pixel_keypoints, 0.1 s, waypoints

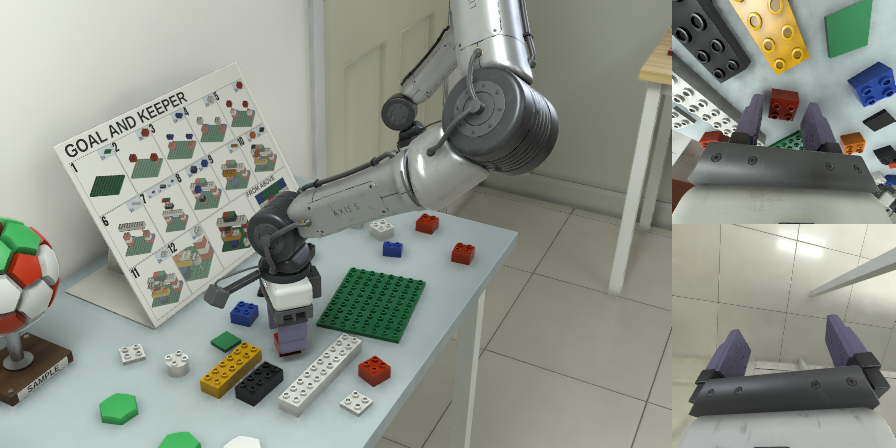R 212 -86 1756, 44 88 18, -20 29 -93, 94. L -69 152 1157, 0 86 50, -31 -48 82, 48. Base. Camera 1492, -1 -87 -50

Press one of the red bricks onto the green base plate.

R573365500598430500594449500 L447563505446647504457689504 B500500499
